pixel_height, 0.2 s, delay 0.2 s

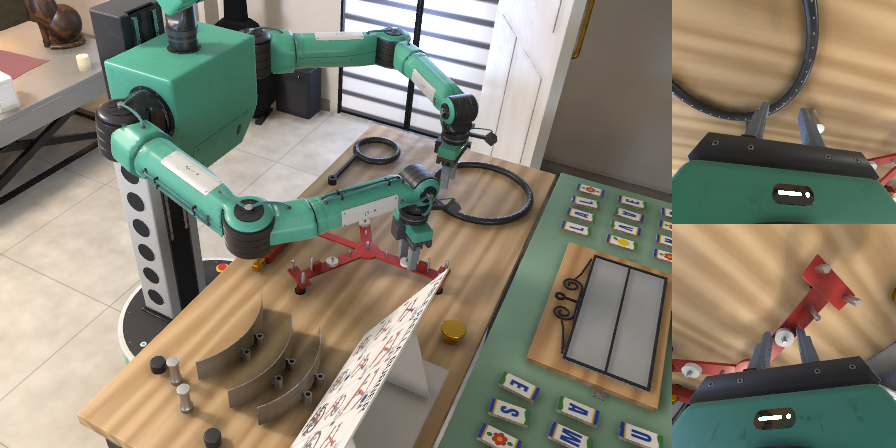R 195 945 1071, -1 100 -2, 34 -1 -94, 36. L 327 916 1363, 0 100 -1, -48 0 -88, 44. Base. Camera 1006, 2 62 78, 100 -3 0

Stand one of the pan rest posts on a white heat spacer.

R407252081500500500502 L447178091
